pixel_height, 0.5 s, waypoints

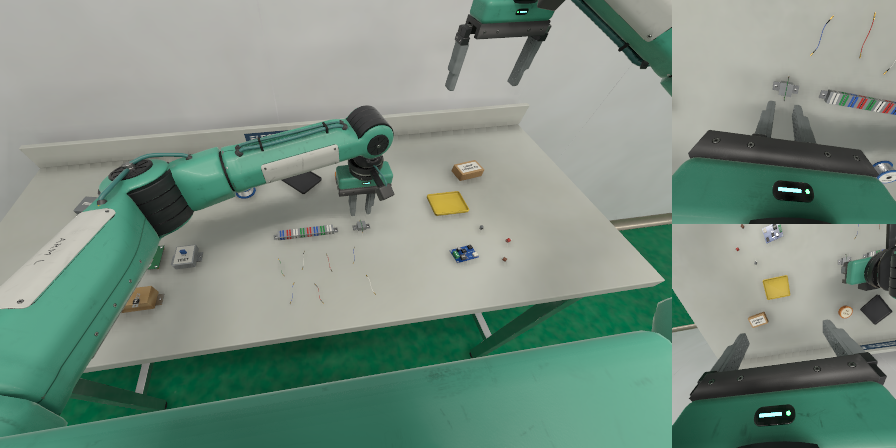R 263 241 513, 0 100 0, -99 0 -14, 110. L 57 507 439, 0 100 0, -99 0 -15, 26. Camera 552, 0 79 61, 100 0 0

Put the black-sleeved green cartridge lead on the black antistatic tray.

R483078310500500500500 L359207044500500500500
